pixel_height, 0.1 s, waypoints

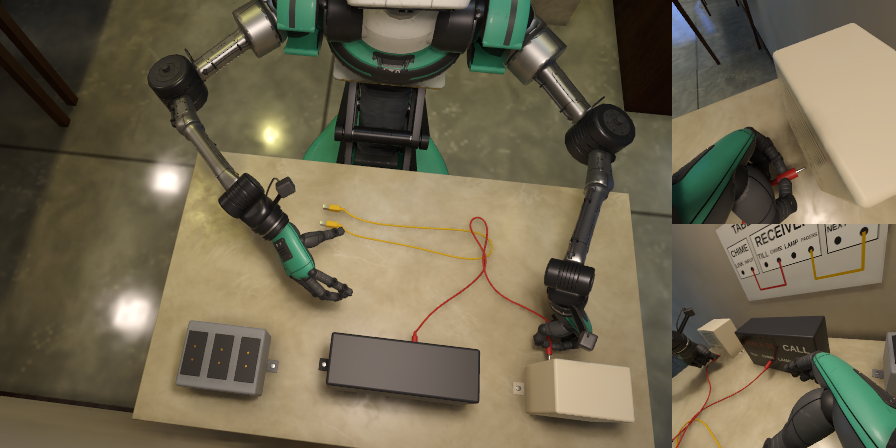R 7 885 265, 80 60 9, 9 4 -100, 96, tips 15 -12 123, 21 106 124, 4 106 125, -13 107 122, -28 104 102. L 410 995 123, -36 88 -31, -93 -34 12, 1, tips 18 -35 106, 19 -55 108, 6 -46 62, -10 -43 56, -22 -42 51. Base. Camera 1027, 0 93 36, 100 0 0

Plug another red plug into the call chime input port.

R341261141500501499500t500500500 L545349031499500500499t501491495i502509494m500500500r500500500l501500500 B500500500
